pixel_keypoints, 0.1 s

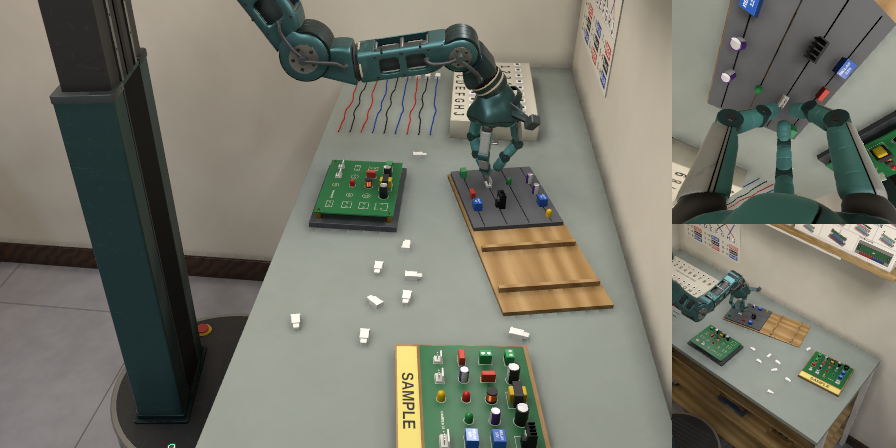R 291 -113 1345, 4 84 55, -100 7 -3, 15, tips 0 -16 153, 14 8 152, -14 8 152. Base. Camera 715, -4 -84 -55

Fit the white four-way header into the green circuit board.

R657327502662413502641414502t500500500i500500500m500500500 B500500500
